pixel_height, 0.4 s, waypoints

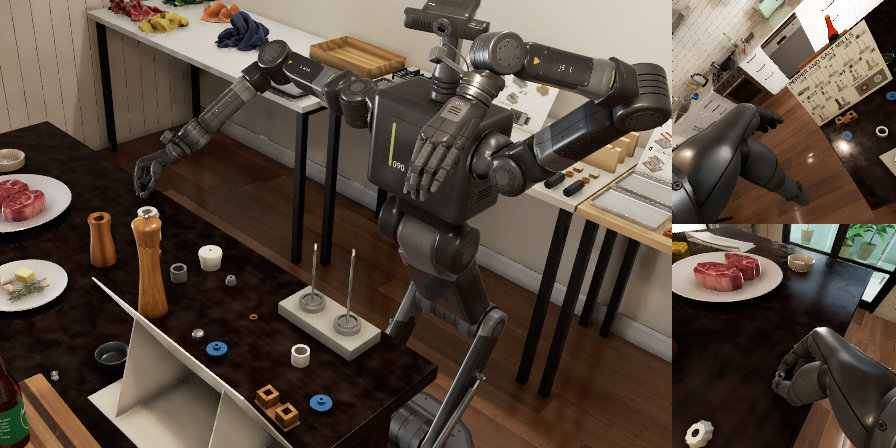R -471 1040 1819, -23 87 -44, -89 0 45, 0, tips 15 35 124, 16 58 125, 6 44 72, -10 40 64, -21 39 58. L 199 565 1090, 0 100 0, 70 0 72, 96, tips 15 12 123, 21 -106 124, 4 -106 125, -13 -107 122, -28 -104 102. Base. Camera 1056, 3 52 85, 100 -7 0

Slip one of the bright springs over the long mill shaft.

R142188029499499500500t501510497i502490497m500500496r500500495l501501497 L433176492500500500500 B500500500
